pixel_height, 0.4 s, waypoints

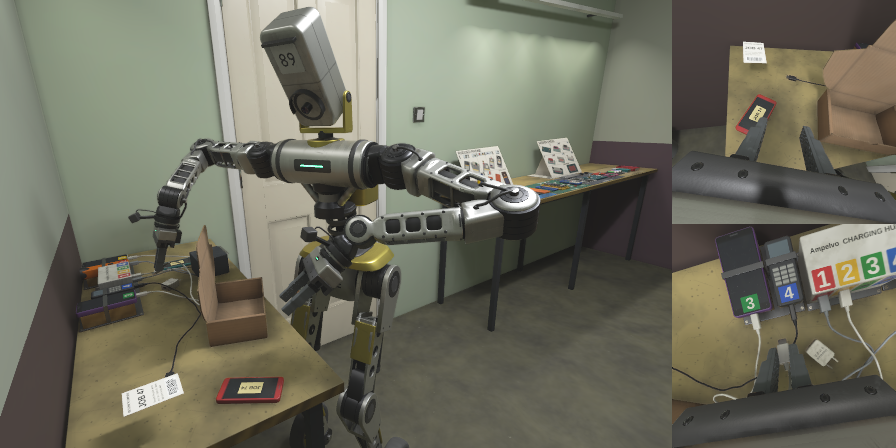R -543 418 1006, -27 95 -17, -52 1 86, 15. L -112 368 673, -75 64 -17, -22 0 98, 46. Base. Camera 523, -1 29 96, 100 3 0

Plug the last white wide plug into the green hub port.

R155258095485485524485 L287301154 B500500500
